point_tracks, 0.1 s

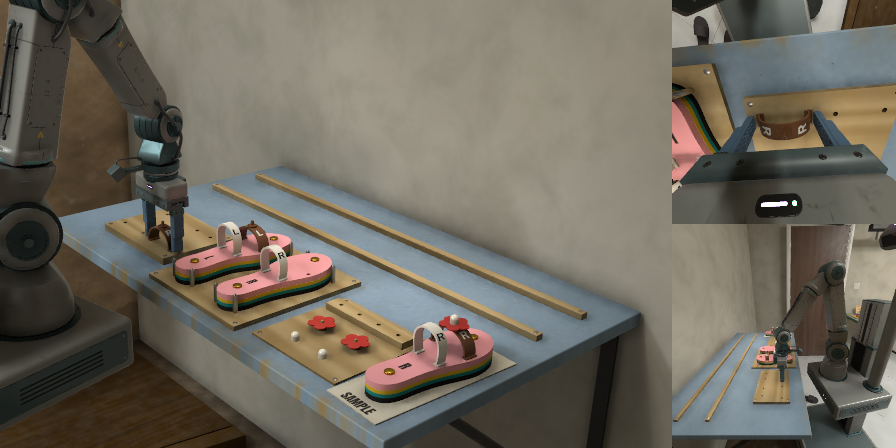R -326 25 1793, -3 93 37, -66 -29 70, 84. Base. Camera 719, 3 -93 -37
0: (160.0, 176.0, 1.749)
1: (177.5, 244.7, 1.757)
2: (148.5, 228.0, 1.829)
base: (0.000, 0.000, 0.000)

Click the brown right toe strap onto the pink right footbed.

0: (160.0, 176.0, 1.749)
1: (173.6, 242.5, 1.766)
2: (152.1, 230.2, 1.819)
